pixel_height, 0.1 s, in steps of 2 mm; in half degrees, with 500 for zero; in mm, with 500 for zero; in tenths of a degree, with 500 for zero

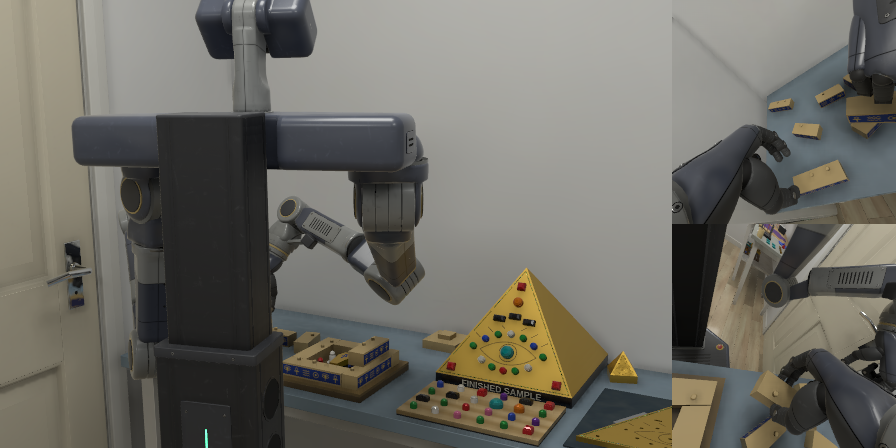R -177 503 1658, 1 100 0, -85 1 -53, 29, tips 15 25 124, 24 70 125, 6 70 125, -10 41 57, -22 41 52. L -357 491 1724, 0 100 0, -30 0 -95, 42, tips 14 -18 124, 24 -75 125, 6 -75 126, -10 -41 66, -22 -39 60. Base. Camera 1423, 0 18 98, 100 2 0

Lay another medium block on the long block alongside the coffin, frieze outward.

R266316460500537500486t503530490i498484496m499485495r500501499l501499500 L177303466500500500499t500500500i500501500m500501500r500500500l500500500
